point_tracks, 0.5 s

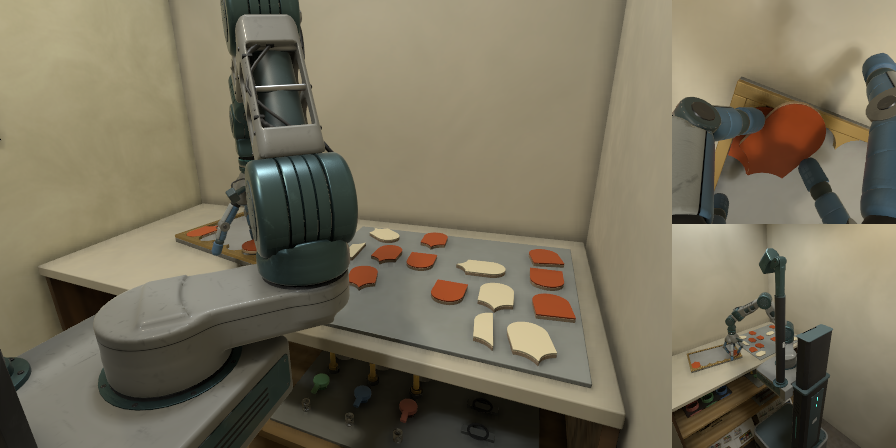R -170 34 898, 1 93 38, -50 -32 81, 51, tips 0 -37 157, 98 0 156, 0 33 157, -97 0 156. Base. Camera 379, -5 -94 -33
0: (254.6, 187.2, 0.852)
1: (265.1, 244.1, 0.869)
2: (254.2, 232.9, 0.926)
3: (0.000, -0.037, 0.157)
4: (0.098, 0.000, 0.156)
5: (0.000, 0.033, 0.157)
6: (-0.097, 0.000, 0.156)
base: (0.000, 0.000, 0.000)

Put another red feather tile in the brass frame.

0: (223.4, 178.6, 0.951)
1: (233.3, 228.2, 0.980)
2: (221.5, 221.5, 1.016)
3: (0.000, -0.030, 0.155)
5: (0.000, 0.023, 0.153)
